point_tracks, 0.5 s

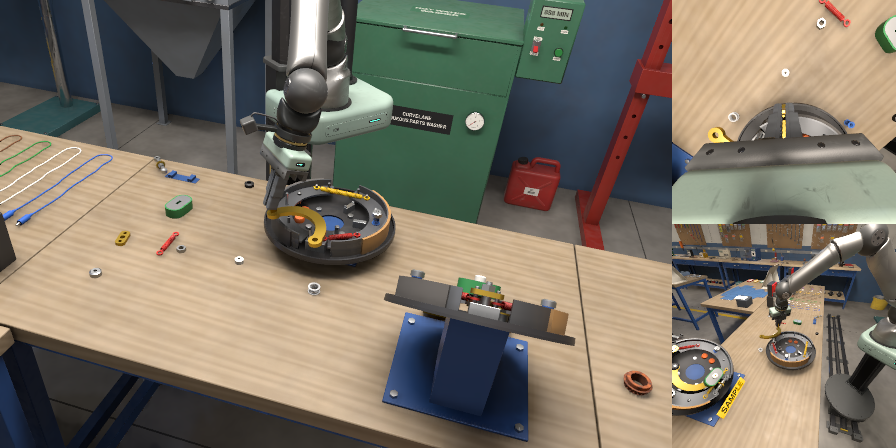R -124 -43 1077, -32 85 41, -49 -52 70, 4. Base. Camera 1507, 7 -83 -56
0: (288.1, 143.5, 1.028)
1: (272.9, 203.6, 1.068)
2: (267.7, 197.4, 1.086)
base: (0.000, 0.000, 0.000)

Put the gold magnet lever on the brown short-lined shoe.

0: (343.3, 131.0, 1.092)
1: (318.7, 181.5, 1.148)
2: (319.2, 176.5, 1.165)
